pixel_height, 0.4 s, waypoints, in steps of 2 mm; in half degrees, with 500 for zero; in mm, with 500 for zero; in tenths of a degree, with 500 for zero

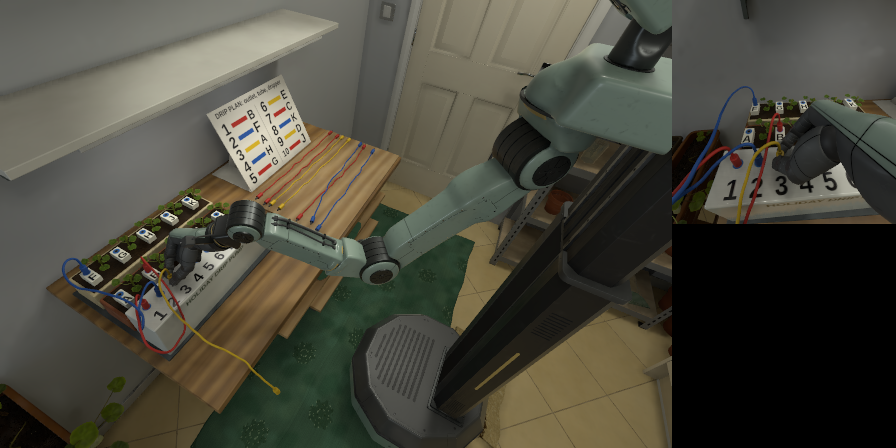R -325 660 441, -40 82 -41, -67 5 74, 0, tips 22 43 148, 22 68 150, 9 54 76, -14 52 67. Base. Camera 1613, 6 72 69, 100 -9 0

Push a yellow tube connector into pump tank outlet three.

R171273478500500500501t502522492i504476490m500500500r500500500 B500500500
